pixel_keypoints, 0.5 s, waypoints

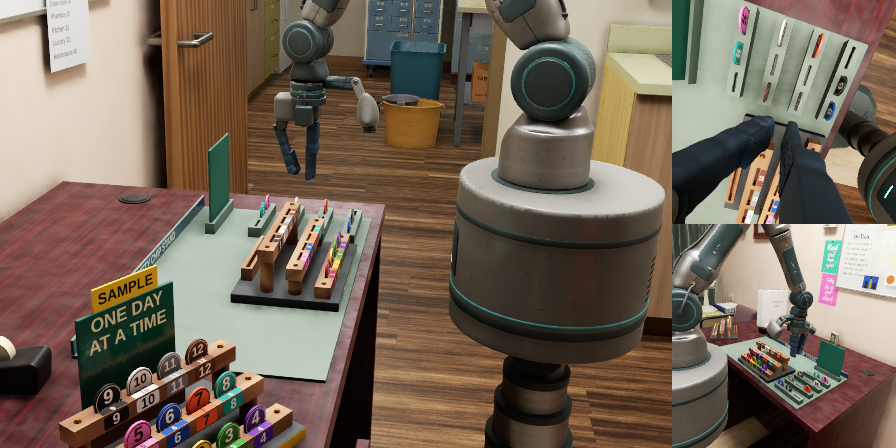R -57 -99 1621, -3 94 34, 99 7 -12, 13. Base. Camera 616, 3 -94 -35

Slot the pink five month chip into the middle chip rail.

R434356588425439586441440586 B500500500
